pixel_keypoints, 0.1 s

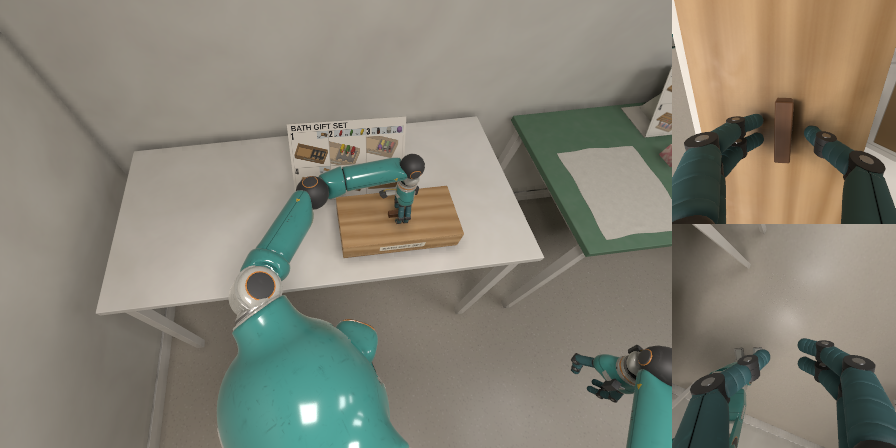R 621 382 836, 2 49 87, 66 65 -38, 30, tips 0 -24 145, 12 23 147, -12 23 147. L 219 -42 1173, -1 53 85, -10 -84 53, 45, tips 0 31 146, 12 -31 147, -12 -30 147. Base. Camera 1101, -2 -50 -86

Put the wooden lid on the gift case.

R782720500737713502758742498t500500500i500500500m500500500 L568448497560467500563493495t500500500i500501500m500500500
